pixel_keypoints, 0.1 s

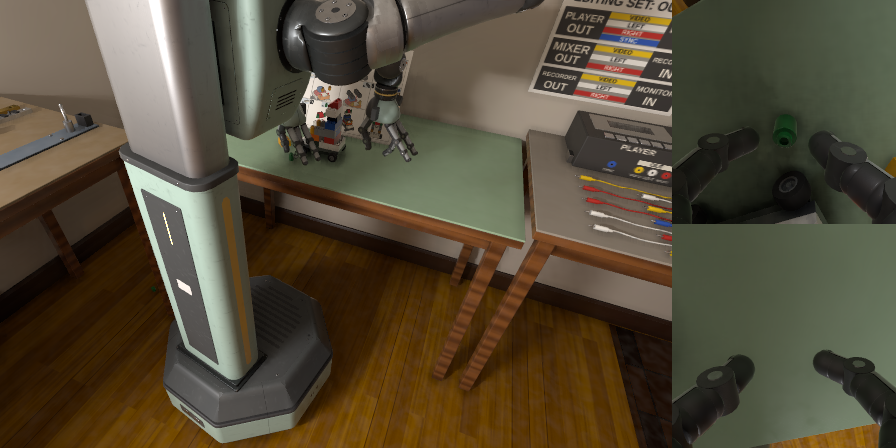R 118 -218 1052, -7 77 63, 85 38 -38, 36, tips 0 -28 145, 23 102 129, 0 26 147, -23 103 129. L -133 -219 1098, -3 80 60, -64 -47 61, 30, tips 0 25 145, 23 -103 129, 0 -23 146, -23 -100 131. Base. Camera 1299, 7 -78 -63

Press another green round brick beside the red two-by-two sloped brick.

R546324500530380501550390498t500500500i500500500m500500500r500499500 L453333503451388500458396505t500495500i500500500m500504500r500497497 B500500500
